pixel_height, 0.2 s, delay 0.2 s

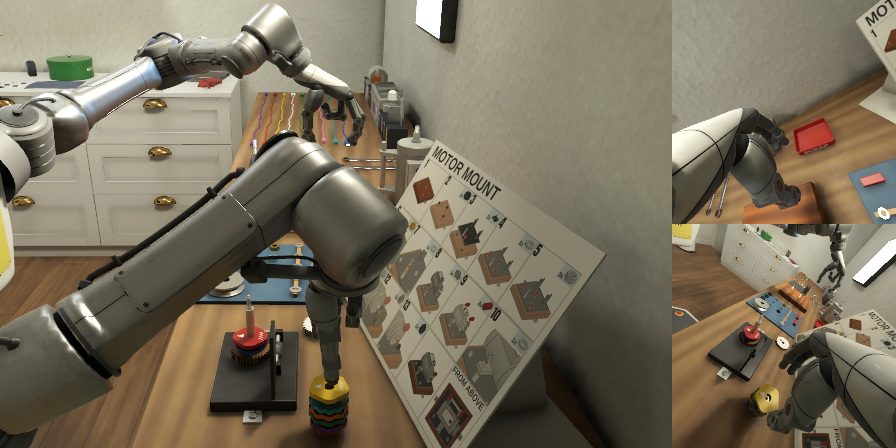R -4 415 594, 0 100 2, -3 -2 100, 65, tips 12 10 134, 26 91 135, 7 91 135, -11 43 71. L -2 332 1174, 2 100 0, -98 2 -21, 63, tips 12 -11 134, 26 -90 135, 7 -91 135, -11 -43 71. Base. Camera 536, 1 40 92, 100 -2 0

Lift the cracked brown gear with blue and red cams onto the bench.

R293304150500500500499t500500500i500500500m500500500r500500500 L331137205500500500501t500500500i500500500m500499500r500500499 B500500500
